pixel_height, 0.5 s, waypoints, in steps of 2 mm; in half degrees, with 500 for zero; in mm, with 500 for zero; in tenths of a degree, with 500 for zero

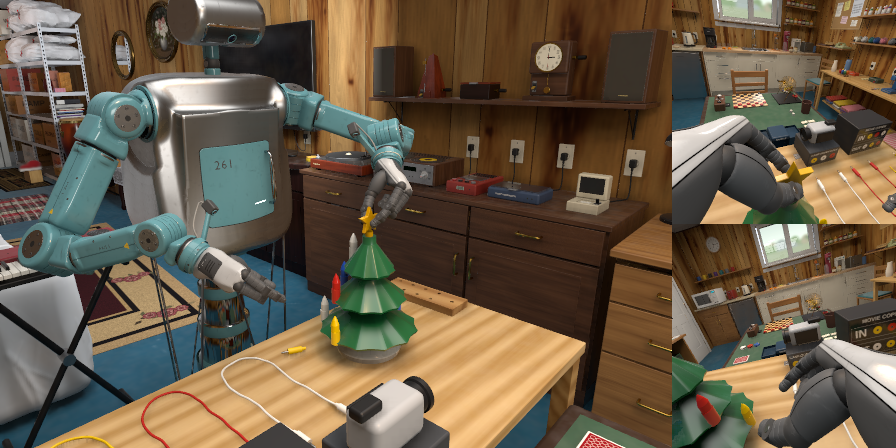R -116 364 797, 75 57 34, 41 0 -91, 25, tips 15 19 124, 15 75 126, 6 44 74. L 62 259 877, -54 71 -46, -68 -4 73, 3, tips 15 -33 124, 16 -58 125, 7 -45 63. Base. Camera 1345, 0 29 96, 100 2 0

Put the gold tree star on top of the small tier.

R273290490500500500499t500500500i500499500m500500500 L370219543500500500509t500505500i499493500m500503509
